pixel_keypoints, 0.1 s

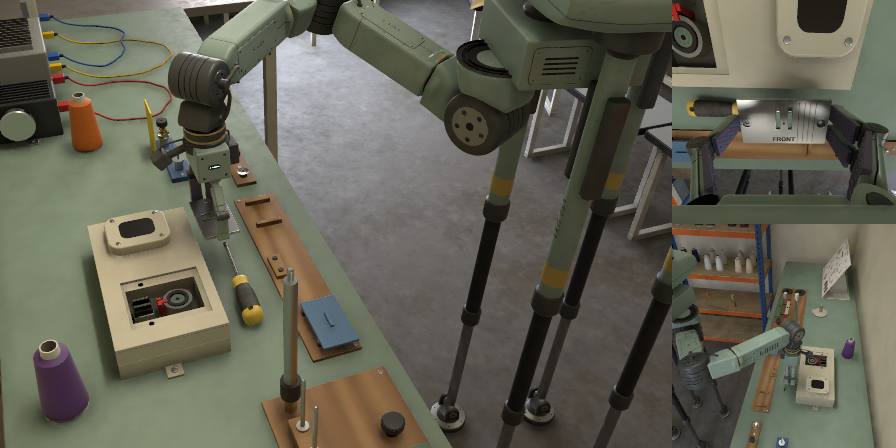R -202 -15 1191, -3 79 62, -39 -58 72, 104. Base. Camera 1626, 4 -79 -61

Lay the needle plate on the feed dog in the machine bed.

R348423458365551460347485460 B500500500
